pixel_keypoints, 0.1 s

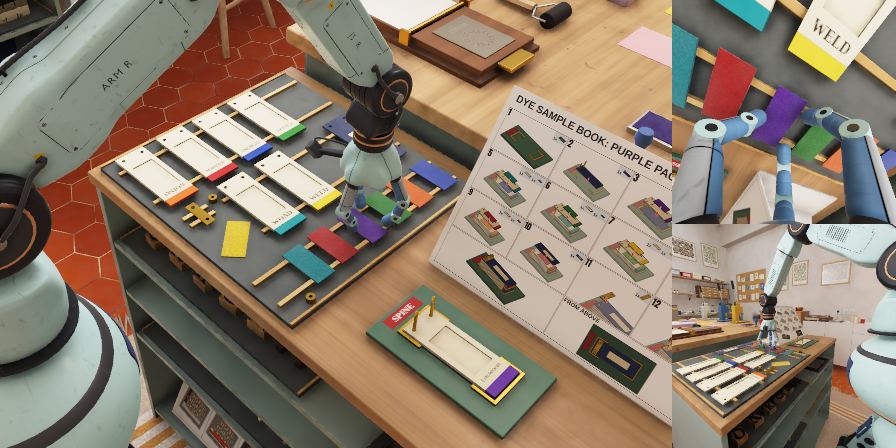R 50 -16 1233, -3 72 70, 70 -49 53, 48, tips 0 -32 147, 28 16 147, -28 16 147. Base. Camera 880, 3 -72 -70

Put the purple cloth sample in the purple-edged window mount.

R534401503515503501545471503t500500500i500500500m500500500 B500500500
